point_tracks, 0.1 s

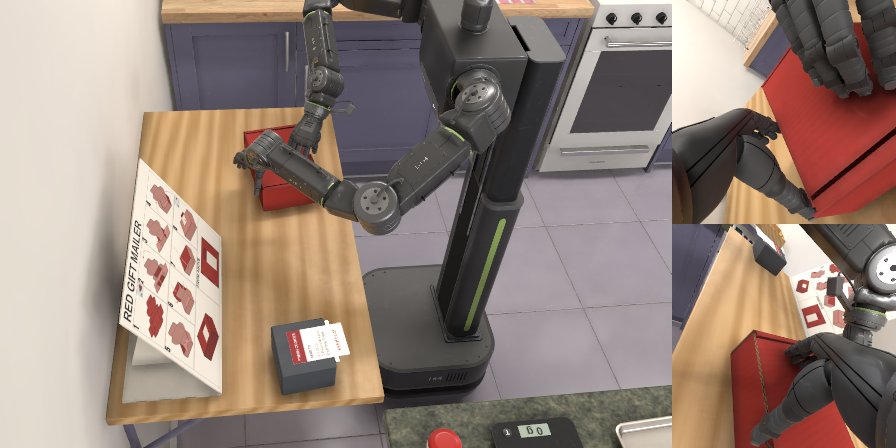R -76 -162 1698, -14 72 68, -40 59 -70, 81, tips 12 -11 103, 18 91 103, 3 90 105, -10 90 102, -23 87 86. L -209 -113 1667, -22 69 68, 29 72 -63, 81, tips 13 10 103, 17 -89 104, 3 -90 105, -11 -90 102, -24 -88 86. Base. Camera 1200, 5 -69 -72
0: (310.7, 120.9, 1.616)
1: (313.8, 149.5, 1.733)
2: (296.6, 170.0, 1.662)
3: (0.012, -0.011, 0.103)
4: (0.018, 0.091, 0.103)
5: (0.003, 0.090, 0.105)
6: (-0.010, 0.090, 0.102)
7: (-0.023, 0.087, 0.086)
10: (258.3, 140.5, 1.585)
11: (255.9, 191.6, 1.635)
12: (247.3, 164.5, 1.699)
13: (0.013, 0.010, 0.103)
14: (0.017, -0.089, 0.104)
15: (0.003, -0.090, 0.105)
16: (-0.011, -0.090, 0.102)
17: (-0.024, -0.088, 0.086)
base: (0.000, 0.000, 0.000)

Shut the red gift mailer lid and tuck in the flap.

0: (310.4, 121.2, 1.616)
1: (313.7, 149.7, 1.733)
2: (296.5, 170.3, 1.663)
4: (0.018, 0.089, 0.104)
5: (0.003, 0.086, 0.106)
7: (-0.023, 0.088, 0.085)
10: (258.4, 140.9, 1.585)
11: (255.9, 192.1, 1.635)
12: (247.1, 165.2, 1.699)
13: (0.013, 0.011, 0.103)
14: (0.017, -0.090, 0.105)
16: (-0.011, -0.089, 0.102)
